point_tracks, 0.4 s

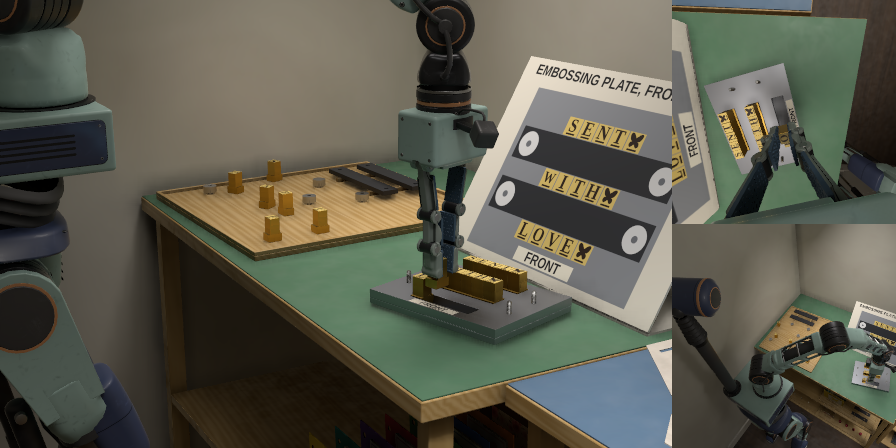R 126 40 1349, 1 96 29, -72 21 -66, 15. Base. Camera 498, -2 -96 -28
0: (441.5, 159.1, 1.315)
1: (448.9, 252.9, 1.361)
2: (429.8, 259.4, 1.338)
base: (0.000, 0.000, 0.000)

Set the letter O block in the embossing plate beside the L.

0: (440.3, 167.1, 1.319)
1: (444.0, 261.8, 1.360)
2: (433.0, 265.7, 1.346)
